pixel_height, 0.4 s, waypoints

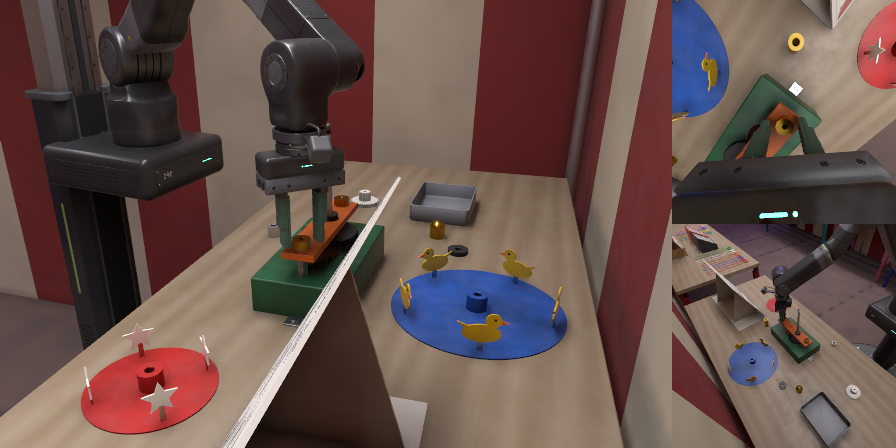R -49 308 719, 0 100 0, -91 0 -42, 39. Base. Camera 426, 0 38 93, 100 1 0

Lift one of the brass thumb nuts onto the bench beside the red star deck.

R301235117500603500500 B500500500
